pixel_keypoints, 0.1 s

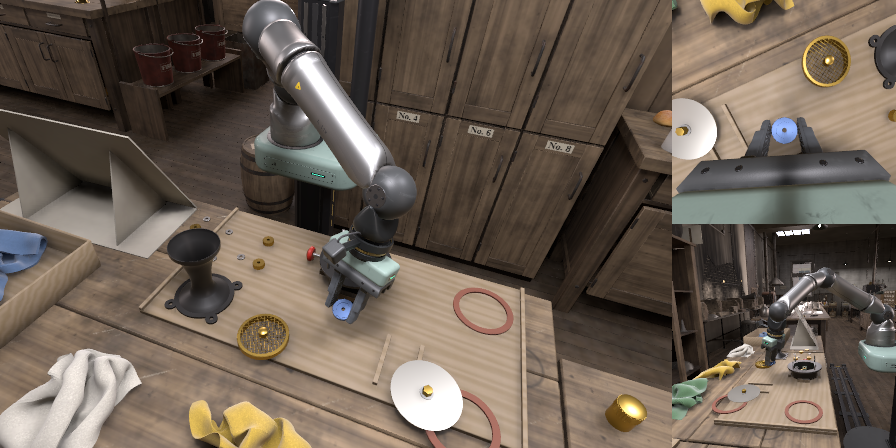R 11 141 674, -29 84 46, -76 -50 42, 37. Camera 610, 6 -78 -62

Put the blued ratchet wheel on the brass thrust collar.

R541495555516583554509573533
